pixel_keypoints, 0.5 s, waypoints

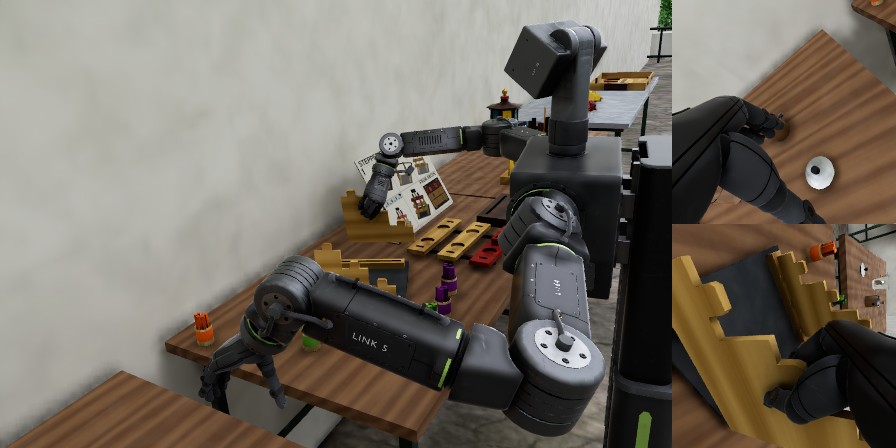R 98 -26 1586, -34 75 57, -10 58 -81, 1, tips 14 30 104, 18 44 106, 1 43 104, -10 41 102, -23 39 92. L -117 230 756, 9 93 36, 90 8 -43, 81, tips 13 10 103, 18 -89 104, 3 -90 105, -11 -90 102, -24 -88 86. Base. Camera 728, -9 -93 -36

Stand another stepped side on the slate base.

R536457494518505487519509492t500537478i497473485m503496498r501497499l500499499 L400638499445764500383741500
